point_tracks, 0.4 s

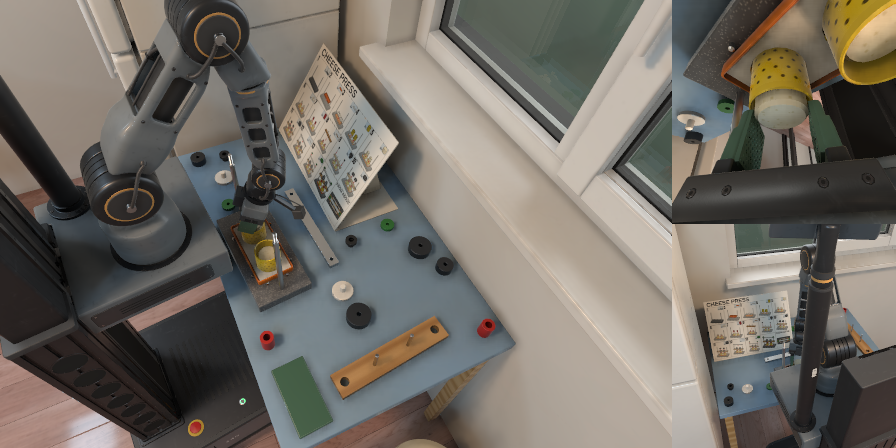R -208 -13 1058, -37 54 76, -2 81 -58, 47. Base. Camera 965, 3 -59 -81
0: (259.7, 187.3, 0.967)
1: (249.2, 206.4, 1.078)
2: (245.5, 229.1, 1.039)
base: (0.000, 0.000, 0.000)

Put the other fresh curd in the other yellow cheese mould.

0: (259.5, 186.9, 0.968)
1: (249.6, 204.1, 1.082)
2: (245.0, 231.5, 1.035)
